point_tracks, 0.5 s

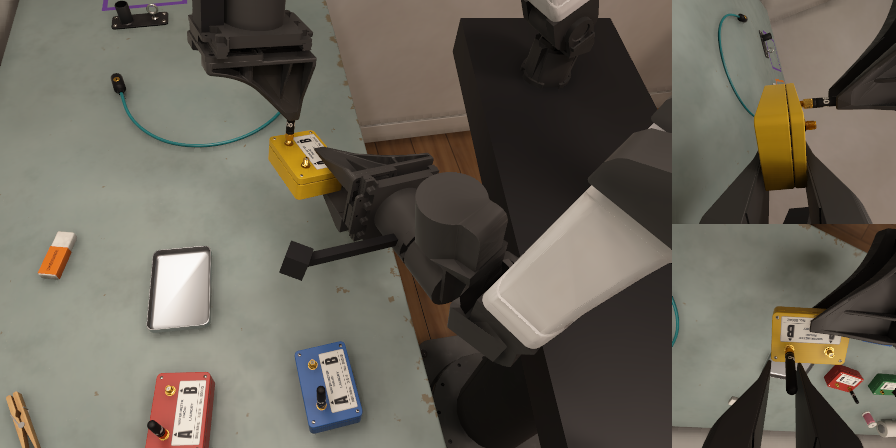R -48 -124 534, -14 74 66, 43 65 -63, 22. L -15 -64 564, -45 -66 61, 13 -72 -68, 27. Camera 559, 1 -56 -83
0: (299.9, -18.7, 0.455)
1: (280.8, 93.0, 0.547)
2: (296.1, 113.4, 0.521)
10: (375.4, 238.9, 0.491)
11: (323.7, 146.7, 0.548)
12: (318.7, 181.5, 0.580)

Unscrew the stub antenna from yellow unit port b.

0: (306.7, -14.3, 0.456)
1: (309.1, 99.7, 0.550)
2: (283.2, 113.2, 0.523)
10: (375.5, 238.8, 0.491)
11: (323.3, 150.5, 0.551)
12: (319.3, 178.0, 0.577)
